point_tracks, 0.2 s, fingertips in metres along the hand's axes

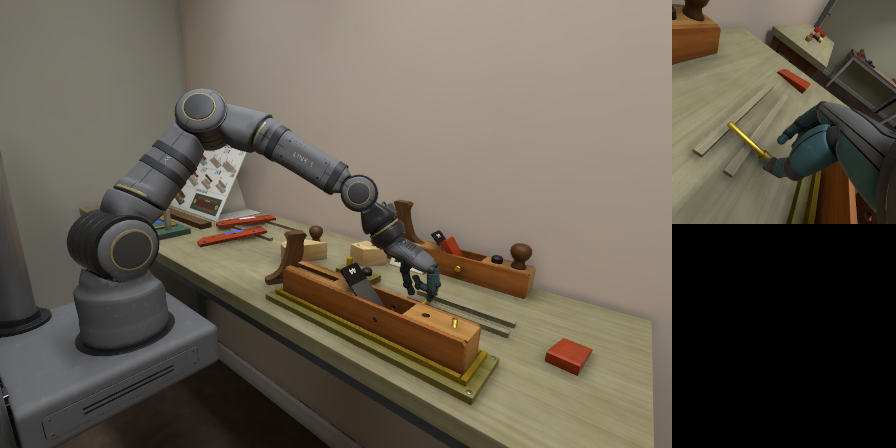R 157 128 650, 13 89 44, 76 19 -62, 13, tips 13 21 105, 13 57 105, 5 36 63. Base. Camera 335, 3 -96 -27
0: (417.7, 235.5, 0.597)
1: (411.7, 289.4, 0.660)
2: (428.0, 295.1, 0.639)
3 thumb: (0.013, 0.021, 0.105)
4 index: (0.013, 0.057, 0.105)
5 middle: (0.005, 0.036, 0.063)
base: (0.000, 0.000, 0.000)

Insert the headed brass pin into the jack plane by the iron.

0: (417.5, 241.7, 0.601)
1: (411.4, 294.6, 0.664)
2: (427.4, 300.5, 0.643)
3 thumb: (0.012, 0.021, 0.104)
4 index: (0.012, 0.057, 0.105)
5 middle: (0.005, 0.037, 0.062)
